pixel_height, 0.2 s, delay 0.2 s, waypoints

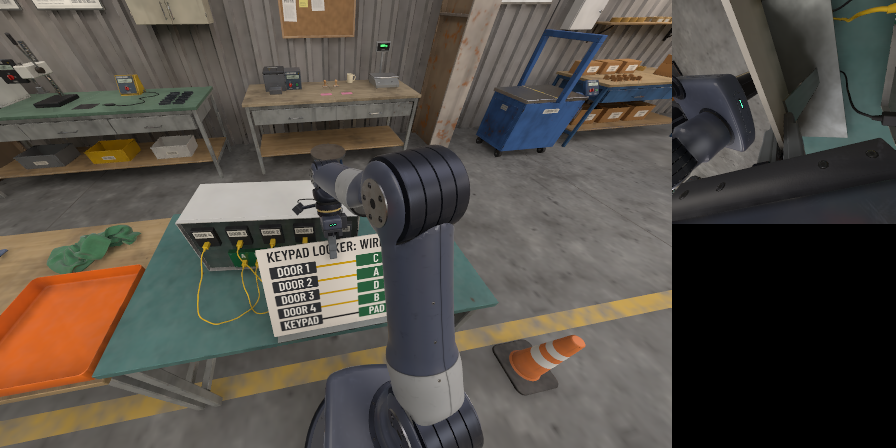R -9 511 395, 7 90 -42, -16 43 89, 4. Base. Head 0 45. Camera 760, 0 70 71, 100 0 0

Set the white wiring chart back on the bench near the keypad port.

R332252253499501498496 B500499500 E505499
